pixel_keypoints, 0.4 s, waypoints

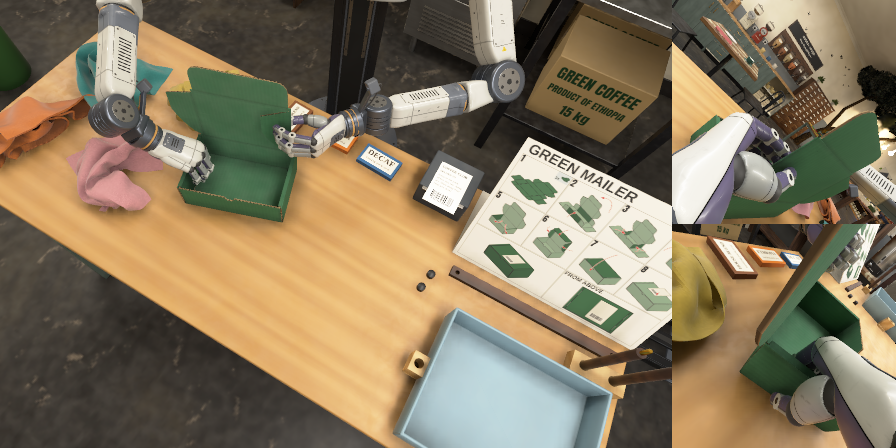R -325 -131 999, -2 40 92, 99 11 -2, 3, tips 16 38 124, 21 57 125, 5 56 124, -12 56 121, -27 55 109. L -116 -207 898, -97 -22 -3, 18 -87 47, 4, tips 16 -40 123, 21 -59 125, 4 -60 125, -12 -61 121, -28 -58 110. Base. Camera 884, 7 -43 -90

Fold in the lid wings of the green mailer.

R348377515360420514367420514t502526488i499485495m500495498r500499500l500499499 L506379497454350501449369494t500508500i500492500m500492501r500493500l501490500
